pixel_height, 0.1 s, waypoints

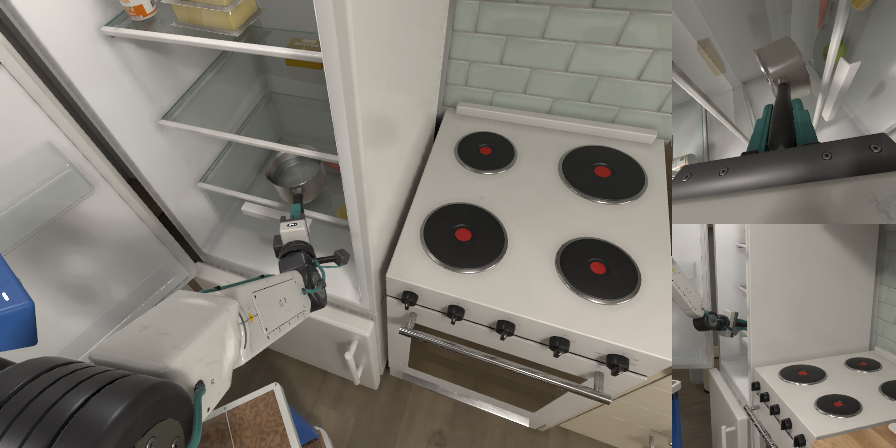R -162 658 498, -12 28 95, 0 96 -28, 21. Camera 783, -10 81 58, 99 12 0

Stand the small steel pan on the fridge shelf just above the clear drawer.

R300183117505515501490
